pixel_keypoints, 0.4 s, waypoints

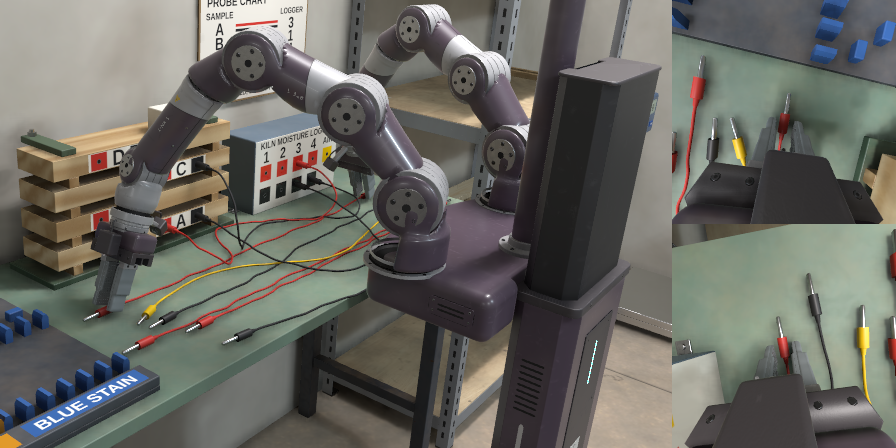R 67 -80 1937, 15 77 63, 82 26 -51, 24. L -372 126 1324, -27 96 5, -82 -26 50, 24. Base. Camera 651, 7 -93 -37

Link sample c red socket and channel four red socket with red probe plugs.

R520392501519449501534455501 L293513501265612501283624501 B500500500
